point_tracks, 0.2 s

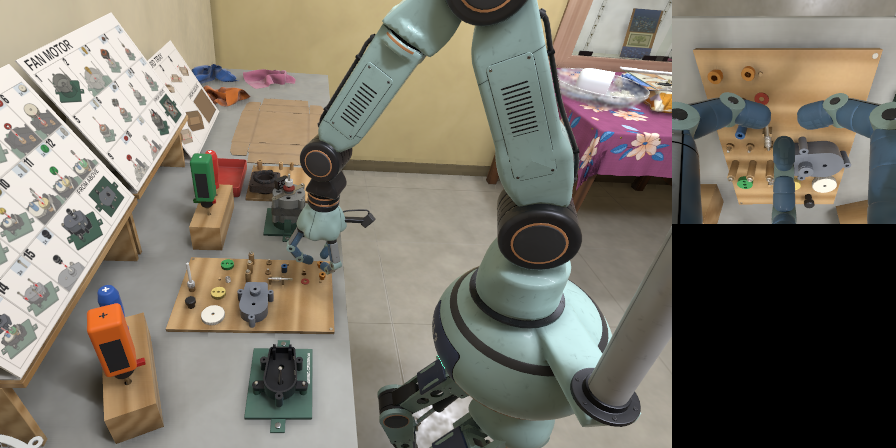R -35 81 867, -8 80 60, -46 50 -73, 24, tips 0 -20 133, 17 10 132, -17 10 133. Base. Camera 671, 8 -80 -60
0: (321.4, 215.4, 0.795)
1: (323.2, 256.1, 0.883)
2: (312.9, 268.0, 0.851)
3: (0.000, -0.020, 0.133)
4: (0.017, 0.010, 0.132)
5: (-0.017, 0.010, 0.133)
base: (0.000, 0.000, 0.000)

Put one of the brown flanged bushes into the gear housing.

0: (323.2, 211.5, 0.810)
1: (324.9, 251.7, 0.898)
2: (314.7, 263.5, 0.866)
4: (0.017, 0.010, 0.133)
